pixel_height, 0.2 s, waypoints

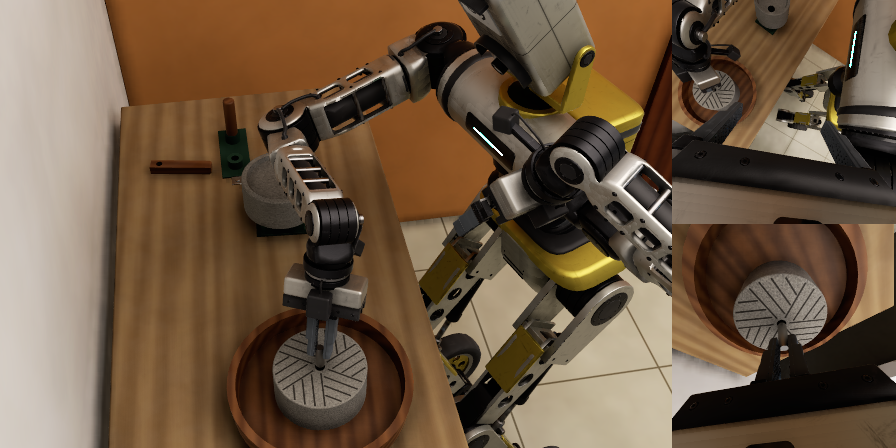R -20 957 663, -8 94 -33, 97 0 -25, 13. L 217 727 718, -24 86 44, 88 0 48, 110. Base. Camera 1091, 0 72 69, 100 0 0

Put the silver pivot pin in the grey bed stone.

R319351123500500500487 L499210364 B500500500
